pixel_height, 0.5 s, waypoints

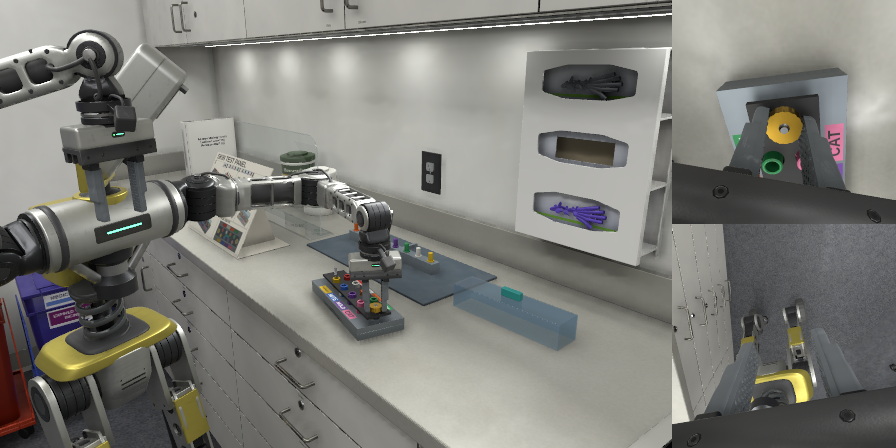R -314 204 740, 0 100 0, -63 0 -78, 47. L 67 547 1090, 0 100 0, -100 0 -3, 27. Base. Camera 610, -1 31 95, 100 4 0

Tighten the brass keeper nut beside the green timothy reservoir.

R120207406 L374305063500612500473 B500500500
